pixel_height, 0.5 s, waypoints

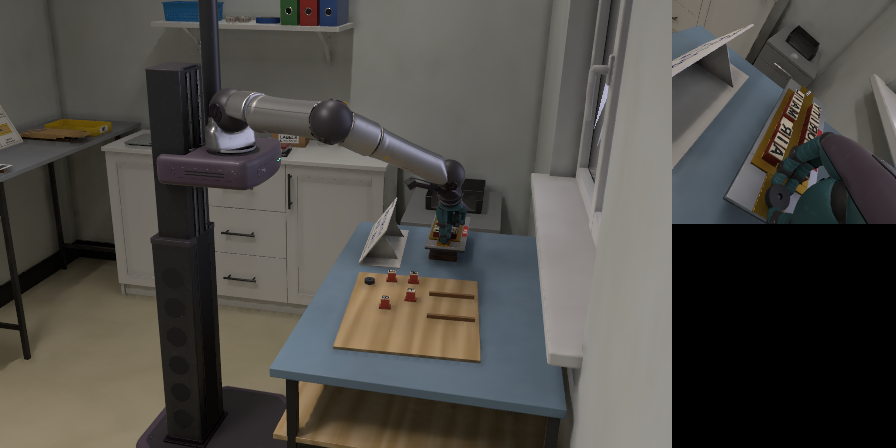R 303 671 1767, -1 100 -1, 27 1 96, 18, tips 14 30 124, 24 64 125, 6 63 125, -10 42 57, -22 41 52. Base. Camera 750, 0 34 94, 100 -1 0

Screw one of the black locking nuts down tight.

R442236078501580499485t503517495i499492498m500492497r500500500l500500500 B500500500
